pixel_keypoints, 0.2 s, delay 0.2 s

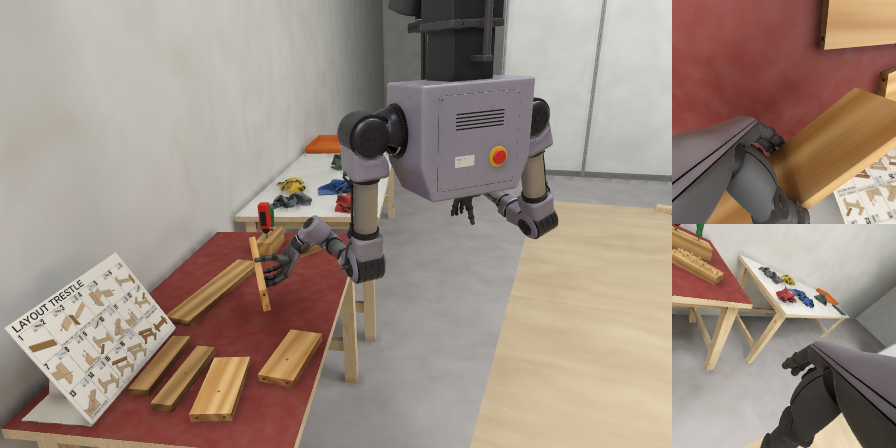R 493 -26 1813, 6 94 34, -34 -31 89, 96, tips 15 -12 123, 26 105 124, 5 106 125, -16 106 122, -40 102 103. L -241 152 1503, -97 19 -15, -10 -87 -48, 73, tips 16 -3 125, 25 -92 126, 5 -92 125, -15 -92 121, -36 -85 110. Base. Camera 801, -6 -94 -34

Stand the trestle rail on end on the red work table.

R627444500 L461563491423552500425585490t503450489i498529497m500516498r501509500l499499500 B500500500
